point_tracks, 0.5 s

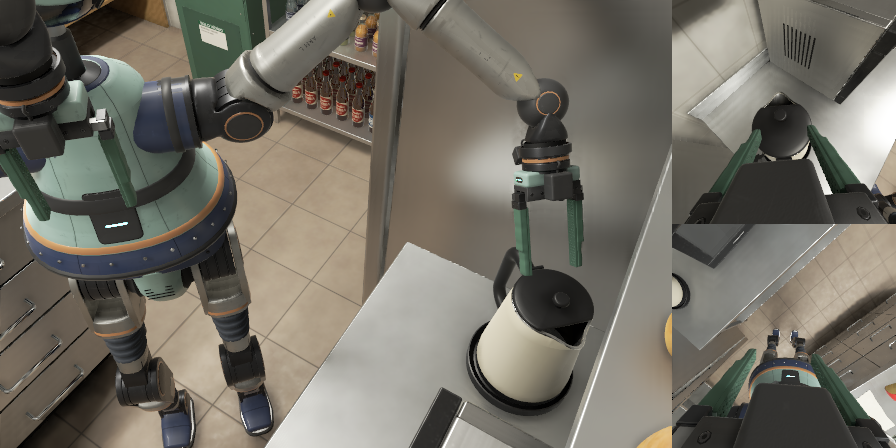R -272 -25 613, 0 66 75, -97 17 -15, 80. L 313 56 821, 13 97 20, -98 16 -15, 67. Camera 1829, 0 -66 -75
0: (40.7, 111.3, 0.522)
1: (131.8, 192.7, 0.620)
2: (36.2, 208.0, 0.605)
10: (545.6, 179.9, 0.797)
11: (522.1, 266.3, 0.814)
12: (577.2, 256.4, 0.827)

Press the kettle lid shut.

0: (40.9, 111.6, 0.522)
1: (132.0, 193.0, 0.620)
2: (36.4, 208.3, 0.605)
10: (515.2, 130.8, 0.816)
11: (488.2, 216.7, 0.834)
12: (550.6, 206.8, 0.847)
